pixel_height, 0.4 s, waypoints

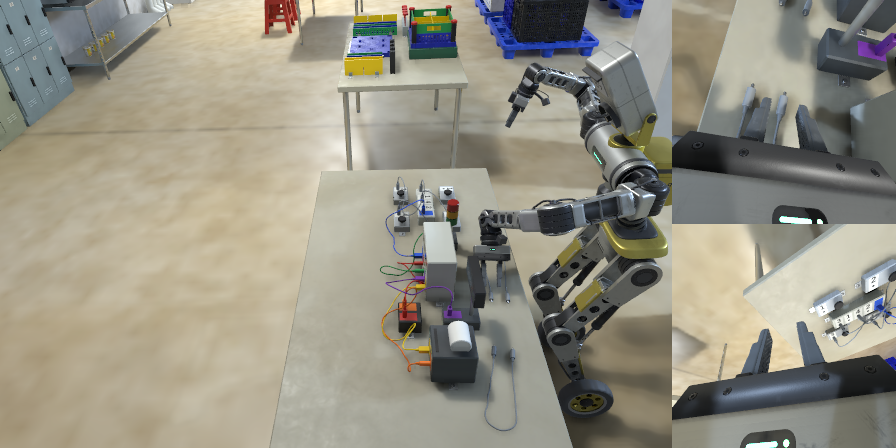R 626 925 1831, -33 94 3, -36 -10 -93, 34. L 425 1161 1177, -8 69 -71, -99 0 12, 34. Base. Camera 1208, -4 60 80, 100 7 0

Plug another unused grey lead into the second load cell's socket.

R508121283 L490293015500503500500 B500500500
